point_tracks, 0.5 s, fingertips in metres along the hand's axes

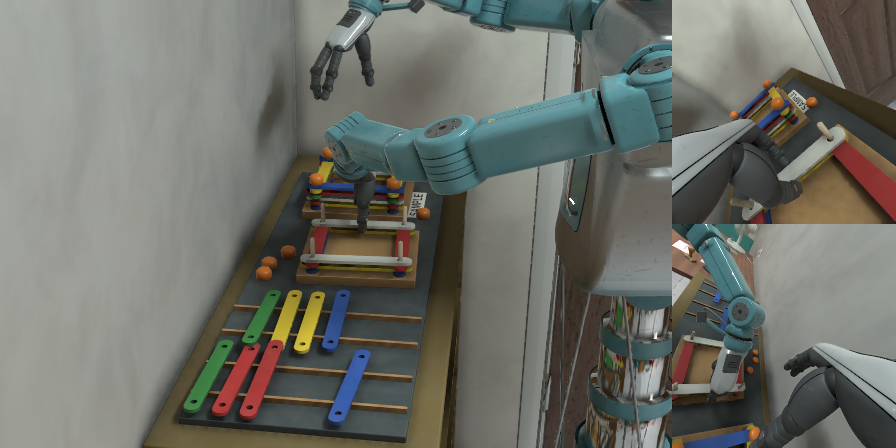R 19 -249 1906, 0 91 41, -73 28 -62, 96, tips 15 -12 123, 21 106 124, 4 106 125. L 50 -6 1917, 1 92 40, -8 40 -91, 14, tips 15 -27 124, 15 -66 125, 7 -45 63. Base. Camera 834, -1 -91 -41
0: (345.8, 19.7, 1.856)
1: (368.4, 79.2, 1.942)
2: (321.9, 92.0, 1.869)
3 thumb: (0.015, -0.012, 0.123)
4 index: (0.021, 0.106, 0.124)
5 middle: (0.004, 0.106, 0.125)
10: (362.4, 157.7, 1.869)
11: (361.9, 223.4, 1.902)
12: (363.0, 216.0, 1.932)
13 thumb: (0.015, -0.027, 0.124)
14 index: (0.015, -0.066, 0.125)
15 middle: (0.007, -0.045, 0.063)
base: (0.000, 0.000, 0.000)

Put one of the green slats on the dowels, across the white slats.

0: (345.7, 19.7, 1.857)
1: (368.3, 79.2, 1.942)
2: (321.8, 91.9, 1.870)
10: (355.4, 149.7, 1.835)
11: (355.7, 216.8, 1.868)
12: (354.5, 209.0, 1.899)
13 thumb: (0.015, -0.026, 0.124)
14 index: (0.015, -0.068, 0.125)
15 middle: (0.007, -0.042, 0.071)
